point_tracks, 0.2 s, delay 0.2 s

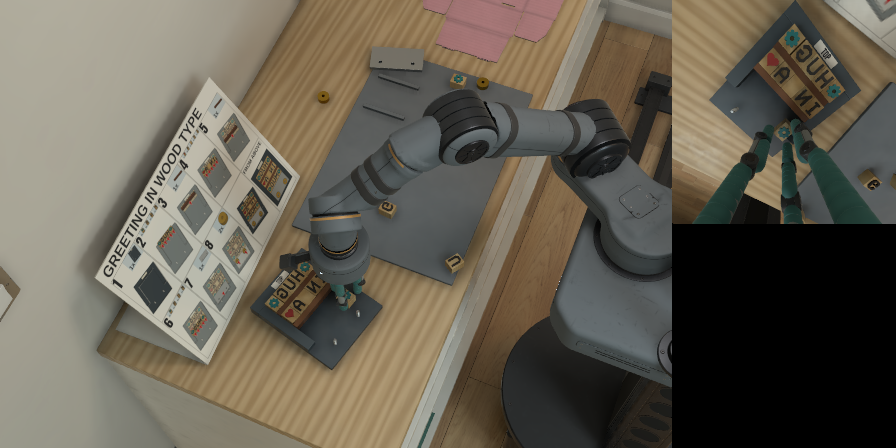R 17 123 1741, 6 47 88, -79 -52 33, 32. Base. Camera 1644, -6 -47 -88
0: (340.5, 262.3, 1.635)
1: (355.5, 299.0, 1.732)
2: (332.9, 283.4, 1.749)
base: (0.000, 0.000, 0.000)

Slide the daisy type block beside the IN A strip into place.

0: (362.2, 274.0, 1.618)
1: (379.4, 312.5, 1.713)
2: (350.1, 292.4, 1.735)
